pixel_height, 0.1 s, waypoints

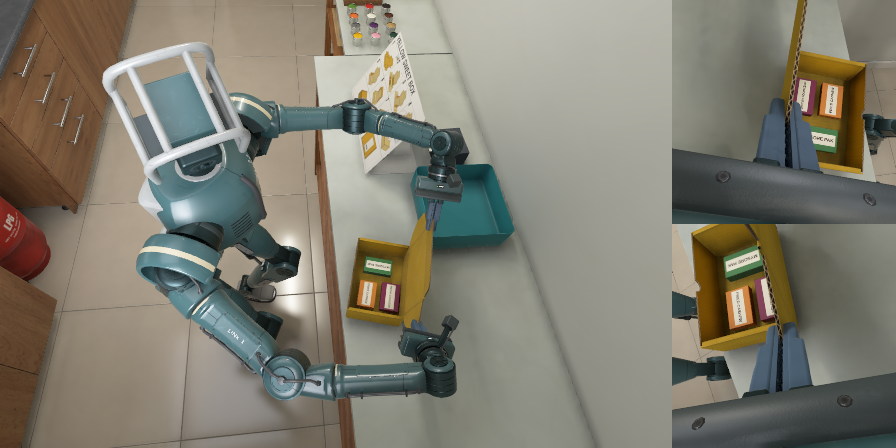R 254 959 265, 3 74 67, 98 13 -17, 2. L 296 880 502, -8 71 -70, -98 5 17, 2. Base. Camera 1142, 5 87 49, 100 -6 0

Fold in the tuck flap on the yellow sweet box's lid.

R416325182500501500498 L426224260495502472498 B500500500
